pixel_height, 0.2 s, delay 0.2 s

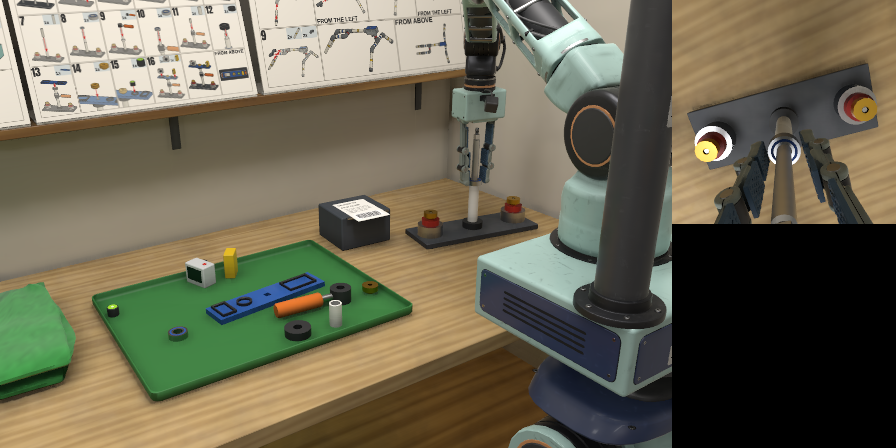R 289 432 1384, 0 100 0, 93 0 36, 36. Base. Camera 568, -1 36 93, 100 2 0

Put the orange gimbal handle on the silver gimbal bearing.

R474167148500500500508
